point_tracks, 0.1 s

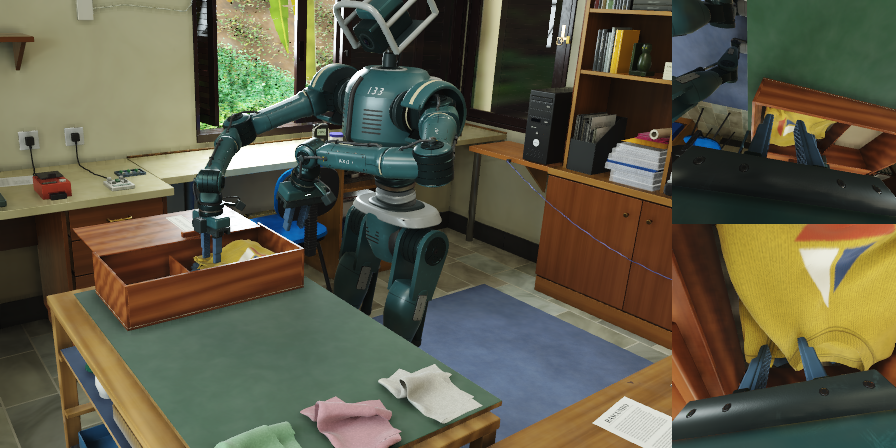R -336 86 1810, -4 95 32, 71 25 -66, 38. L -105 0 1679, -23 79 57, -82 16 -55, 29. Base. Camera 764, 3 -95 -32
0: (209.9, 212.6, 1.772)
1: (204.4, 251.8, 1.829)
2: (217.0, 258.0, 1.790)
10: (302.7, 183.5, 1.611)
11: (284.5, 224.6, 1.665)
12: (301.3, 221.4, 1.693)
base: (0.000, 0.000, 0.000)

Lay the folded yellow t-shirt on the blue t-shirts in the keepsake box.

0: (209.7, 214.6, 1.773)
1: (204.1, 253.7, 1.830)
2: (216.8, 259.9, 1.792)
